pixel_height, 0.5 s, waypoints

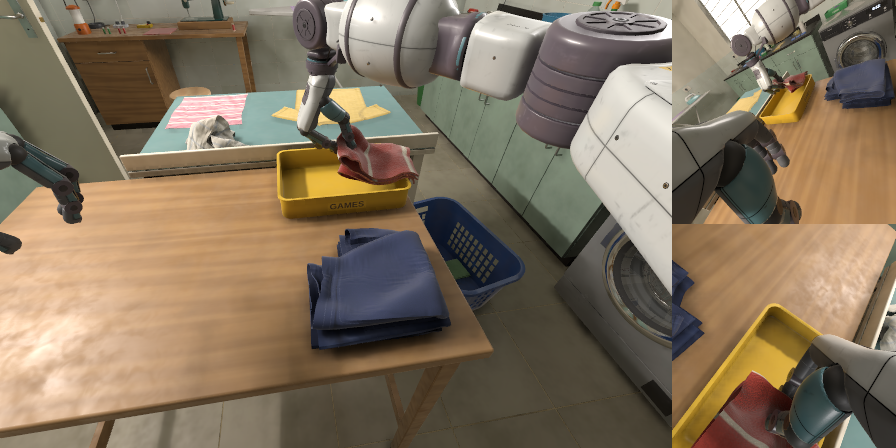R 12 347 659, 58 81 10, -80 58 -13, 4, tips 28 35 154, 30 61 154, 4 57 153. L -392 266 297, 6 100 7, -65 9 -76, 49, tips 21 -23 153, 30 -93 155, 5 -93 154. Base. Head -10 42. Camera 463, 0 67 74, 100 0 0

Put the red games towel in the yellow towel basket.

R329158087499500505496t498537486i499475488m502492495 L036223196500500500501t500501500i500500500m500500500 B500500500 E500500
